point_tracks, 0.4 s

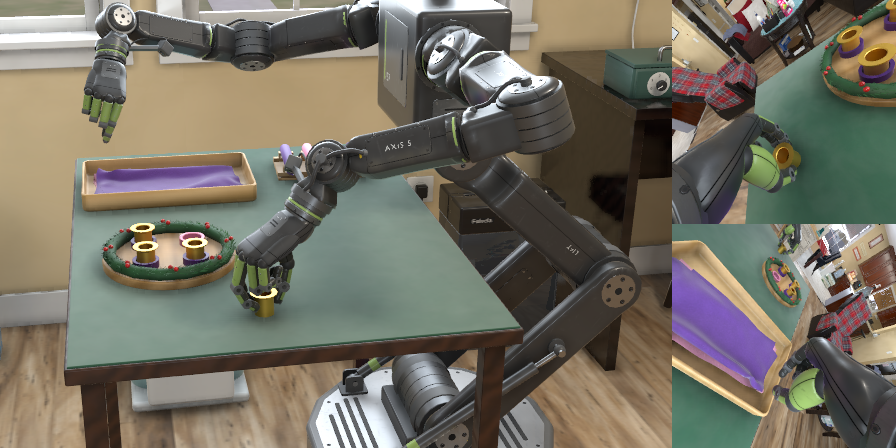R -441 -174 2069, -25 92 31, 21 36 -91, 5, tips 15 32 124, 16 61 125, 6 44 74, -10 40 66, -22 39 60. L -106 109 1581, -1 93 38, 90 -16 40, 24, tips 15 -26 124, 24 -65 125, 6 -64 125, -10 -40 65, -21 -39 59. Base. Camera 720, 1 -93 -38
0: (117.1, 72.9, 2.032)
1: (105.4, 130.9, 2.080)
2: (105.7, 134.7, 2.058)
3: (0.015, 0.032, 0.124)
4: (0.016, 0.061, 0.125)
5: (0.006, 0.044, 0.074)
6: (-0.010, 0.040, 0.066)
7: (-0.022, 0.039, 0.060)
10: (261.4, 221.6, 1.535)
11: (276.6, 294.5, 1.589)
12: (249.0, 300.0, 1.572)
13: (0.015, -0.026, 0.124)
14: (0.024, -0.065, 0.125)
15: (0.006, -0.064, 0.125)
16: (-0.010, -0.040, 0.065)
17: (-0.021, -0.039, 0.059)
base: (0.000, 0.000, 0.000)

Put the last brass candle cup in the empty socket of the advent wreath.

0: (117.2, 72.7, 2.032)
1: (105.6, 130.8, 2.080)
2: (105.8, 134.6, 2.058)
3: (0.015, 0.033, 0.124)
4: (0.015, 0.061, 0.125)
7: (-0.021, 0.039, 0.060)
10: (261.7, 216.9, 1.533)
11: (271.0, 291.3, 1.583)
12: (255.2, 294.4, 1.573)
13: (0.019, -0.064, 0.108)
14: (0.021, -0.044, 0.117)
15: (0.005, -0.045, 0.116)
16: (-0.010, -0.040, 0.060)
17: (-0.020, -0.039, 0.056)
